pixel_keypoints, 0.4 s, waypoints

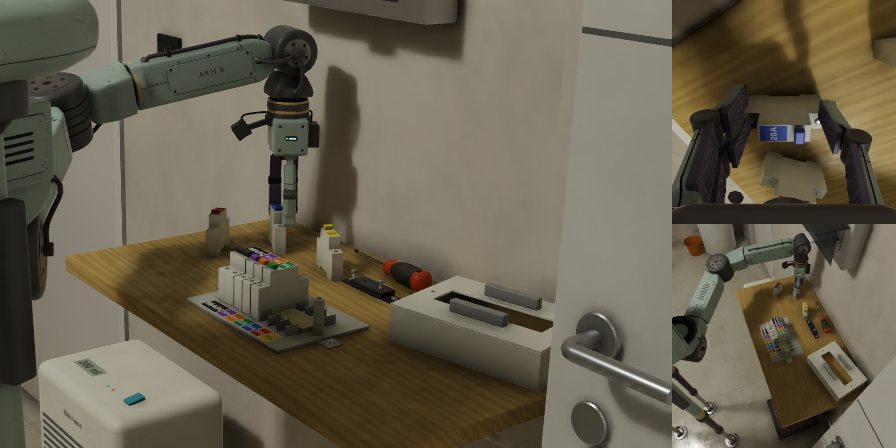R -77 -23 1732, -3 96 29, 17 29 -94, 60. Base. Camera 543, 3 -96 -29

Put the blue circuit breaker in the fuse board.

R451363500447469493452483508 B500500500
